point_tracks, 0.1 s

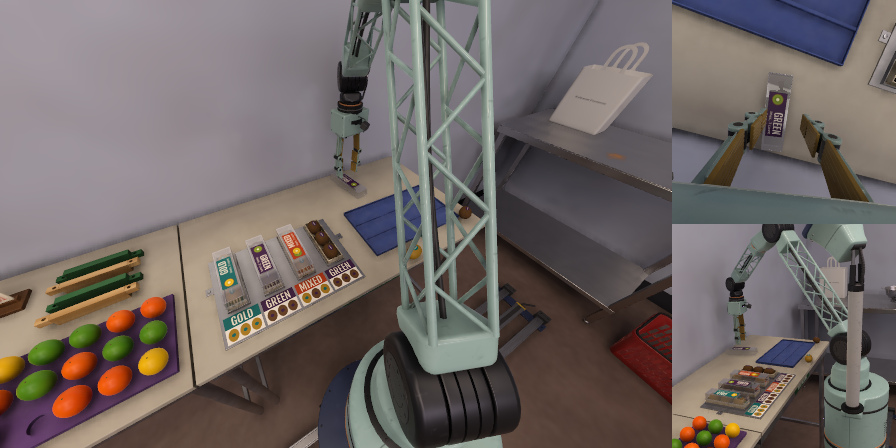R 48 -237 964, -1 71 70, -78 43 -45, 68. Base. Head -30 46. Camera 1493, 0 -69 -72
0: (347.4, 140.9, 0.879)
1: (353.7, 164.6, 0.983)
2: (338.1, 171.3, 0.944)
base: (0.000, 0.000, 0.000)
head: (-0.522, 0.803)

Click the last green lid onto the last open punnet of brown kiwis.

0: (348.8, 142.9, 0.898)
1: (355.0, 165.4, 1.004)
2: (339.9, 172.3, 0.966)
